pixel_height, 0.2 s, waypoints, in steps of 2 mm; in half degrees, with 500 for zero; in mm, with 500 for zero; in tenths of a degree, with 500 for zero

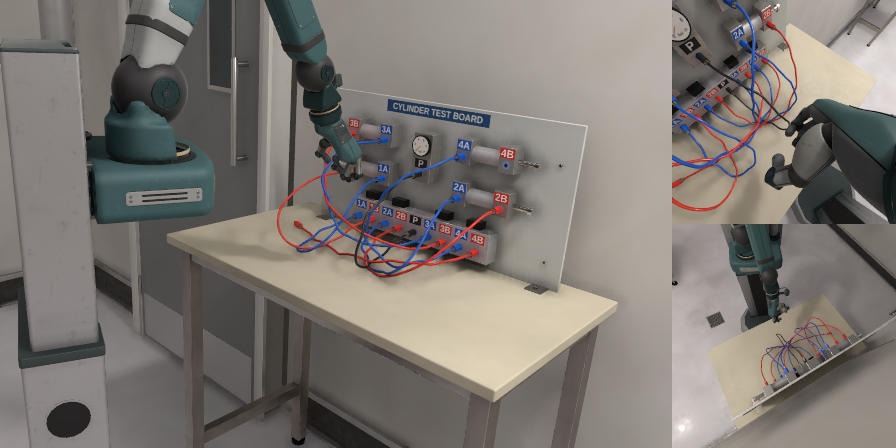R 13 308 1321, -23 77 60, 76 52 -38, 21, tips 17 22 106, 17 72 108, 6 44 74. Base. Camera 1396, 2 31 95, 100 -5 0

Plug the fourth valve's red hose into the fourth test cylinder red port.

R316174536502482494501t500500500i500501500m500500499 B500500500
